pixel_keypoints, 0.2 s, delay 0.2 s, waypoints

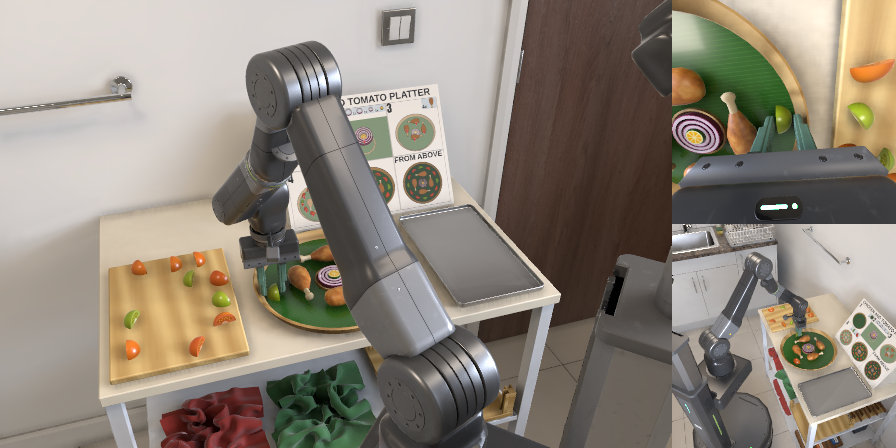R -130 129 1316, 1 83 55, -96 16 -23, 28. Base. Camera 866, -1 -83 -56

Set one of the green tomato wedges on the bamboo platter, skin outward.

R432521501444591500428595502 B501500500
